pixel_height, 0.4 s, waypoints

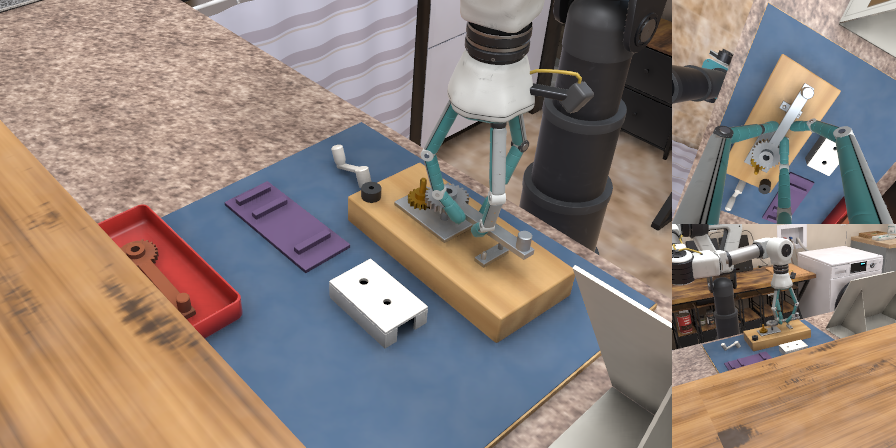R 148 545 657, 0 100 0, -80 0 -60, 19, tips 0 -16 201, 13 8 199, -14 8 199. Camera 636, -1 64 76, 100 1 0

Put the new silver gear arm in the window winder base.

R472224079500500501485t500511496i500493499m501492498
